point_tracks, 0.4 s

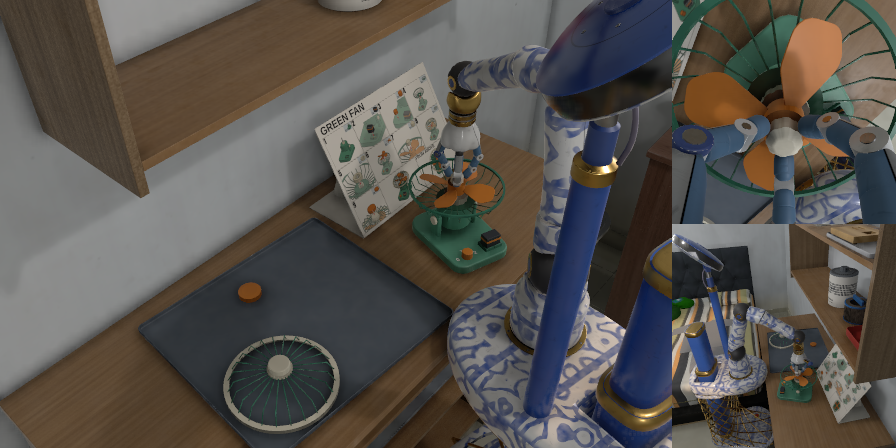R 283 -114 1657, 4 76 65, 77 39 -51, 28, tips 0 -22 146, 19 11 146, -20 12 147. Base. Camera 1190, -4 -76 -65
0: (460.0, 130.5, 1.579)
1: (447.5, 170.5, 1.669)
2: (465.3, 177.8, 1.645)
3: (0.000, -0.022, 0.146)
4: (0.019, 0.011, 0.146)
5: (-0.020, 0.012, 0.147)
base: (0.000, 0.000, 0.000)

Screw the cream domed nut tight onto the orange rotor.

0: (460.0, 130.7, 1.580)
1: (444.7, 175.2, 1.656)
2: (468.3, 173.2, 1.658)
3: (0.000, -0.026, 0.146)
4: (0.023, 0.013, 0.146)
5: (-0.022, 0.014, 0.146)
